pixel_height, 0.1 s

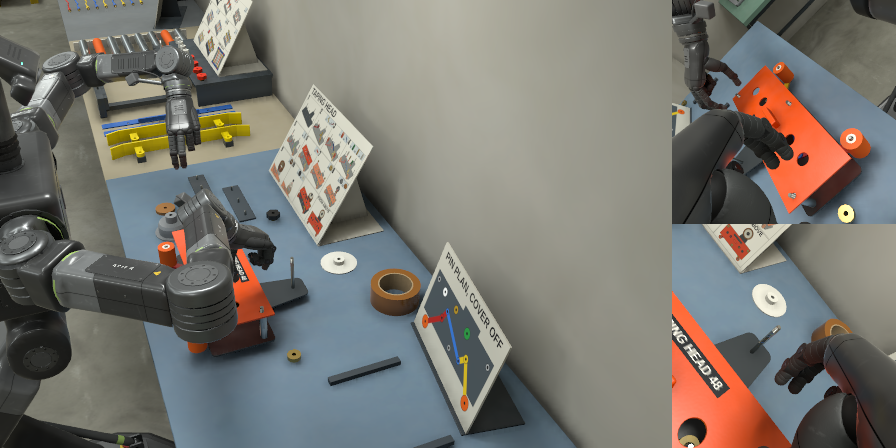R -179 900 1154, 0 100 0, 73 0 69, 56, tips 15 12 124, 23 82 126, 6 82 126, -10 39 65, -21 39 58. L -371 800 1464, 0 100 0, -21 0 98, 56, tips 15 -12 124, 24 -82 125, 6 -83 125, -10 -40 66, -22 -40 59. Base. Camera 1063, 0 56 83, 100 -1 0

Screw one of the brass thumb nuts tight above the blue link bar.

R268283163500476500501t500499500i500501500m500500500r500501501l500500502 L179156263500500500499t499500500i500500500m500500500r500501499l500500500 B500500500
